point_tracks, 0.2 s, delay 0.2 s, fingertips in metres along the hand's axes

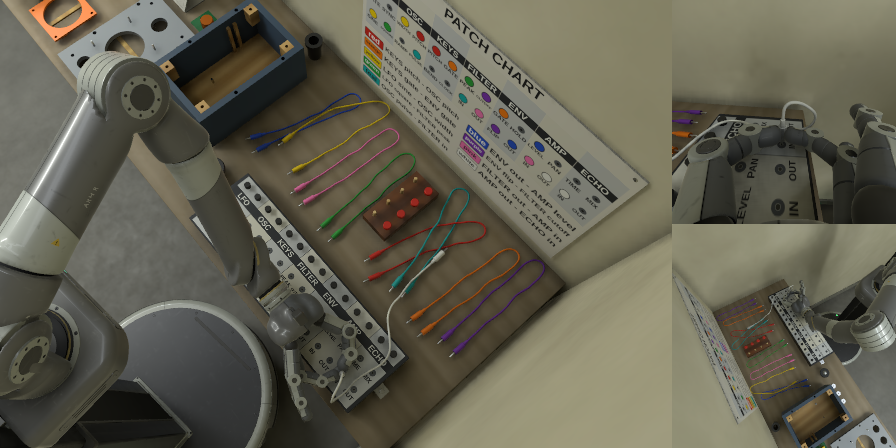R 7 282 1071, 64 77 -1, -75 63 -21, 3, tips 0 -16 159, 30 95 177, 0 10 161, -30 94 177. Base. Camera 1184, -2 -32 -95
0: (298.2, 323.6, 1.072)
1: (343.4, 368.3, 1.073)
2: (334.4, 376.5, 1.069)
3 thumb: (0.000, -0.016, 0.159)
4 index: (0.030, 0.095, 0.177)
5 middle: (0.000, 0.010, 0.161)
6 ring: (-0.030, 0.094, 0.177)
base: (0.000, 0.000, 0.000)

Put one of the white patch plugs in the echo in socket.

0: (298.3, 323.9, 1.075)
1: (342.9, 368.8, 1.076)
2: (335.0, 376.0, 1.072)
3 thumb: (0.000, -0.003, 0.150)
4 index: (0.030, 0.095, 0.176)
5 middle: (0.000, -0.010, 0.147)
